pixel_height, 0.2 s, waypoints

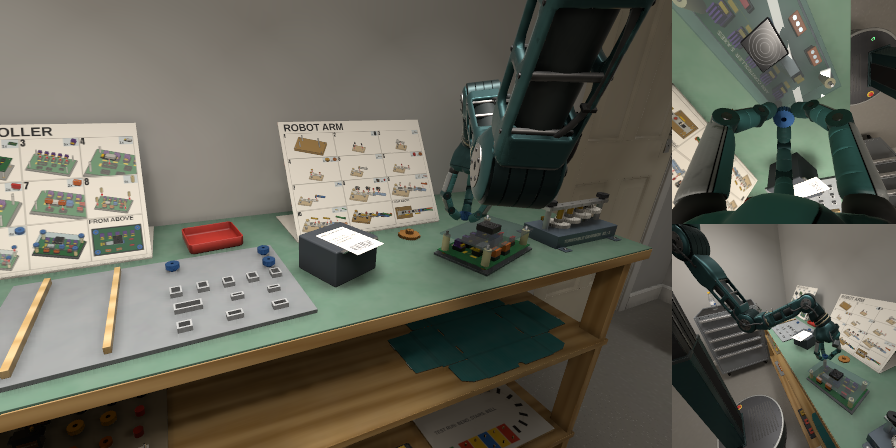R 285 258 748, 0 100 0, -40 0 -92, 20, tips 0 -18 152, 16 9 152, -16 9 152. Base. Camera 365, 1 36 93, 100 -3 0

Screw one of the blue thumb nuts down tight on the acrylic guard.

R464212107500500500486t500510496i488491493m512491494 B455500502
